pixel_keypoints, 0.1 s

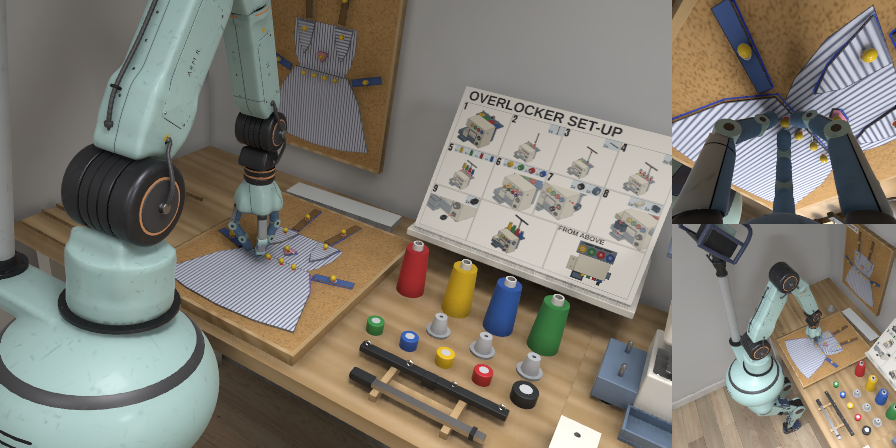R -160 44 1206, -10 87 49, 97 19 -13, 17, tips 0 -17 147, 14 9 147, -14 8 147. Base. Camera 668, 9 -87 -49

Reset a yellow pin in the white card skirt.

R422453501413531500428535501t500500500i500500500m500500500 B500500500
